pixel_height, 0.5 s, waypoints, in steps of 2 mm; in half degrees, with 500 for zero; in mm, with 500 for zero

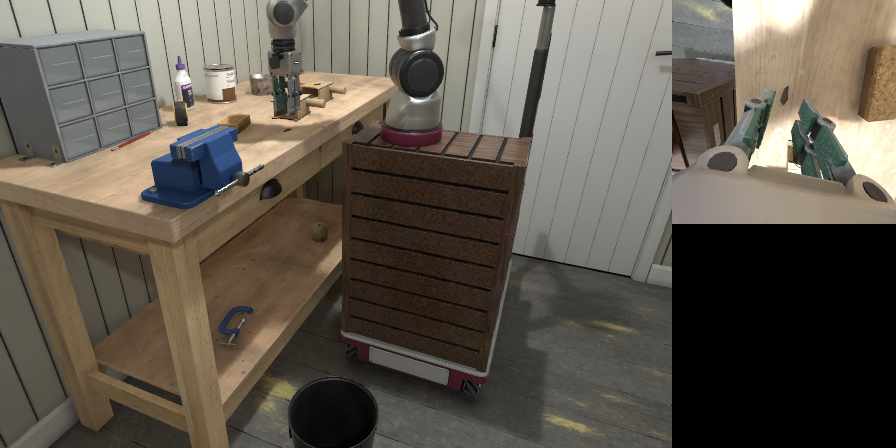R -141 321 1351, 1 100 -1, -84 1 54, 34. Camera 1277, 0 47 89, 100 0 0

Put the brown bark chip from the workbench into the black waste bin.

R287108471500501501500
